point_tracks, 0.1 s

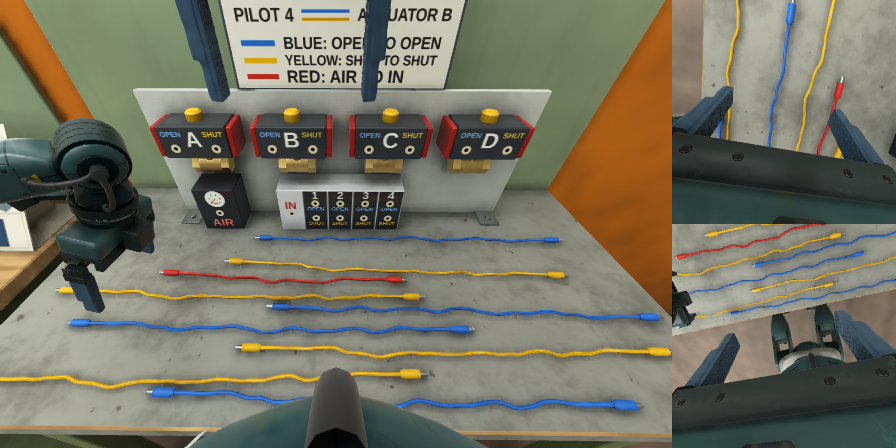R -34 -113 218, 0 74 67, 100 0 0, 110. L -336 76 431, -31 74 60, 7 -61 79, 110. Base. Head 0 42. Camera 492, 0 -74 -67
0: (267.3, -178.2, 0.138)
1: (210.7, 81.4, 0.218)
2: (373.7, 81.5, 0.218)
10: (107.9, 213.1, 0.359)
11: (147.3, 243.5, 0.483)
12: (90.4, 306.1, 0.380)
base: (0.000, 0.000, 0.000)
head: (0.001, 0.734)

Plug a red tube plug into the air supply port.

0: (267.9, -176.1, 0.138)
1: (211.2, 82.1, 0.219)
2: (373.8, 82.1, 0.219)
10: (103.7, 207.5, 0.357)
11: (135.9, 234.4, 0.478)
12: (77.8, 297.3, 0.379)
head: (0.002, 0.733)
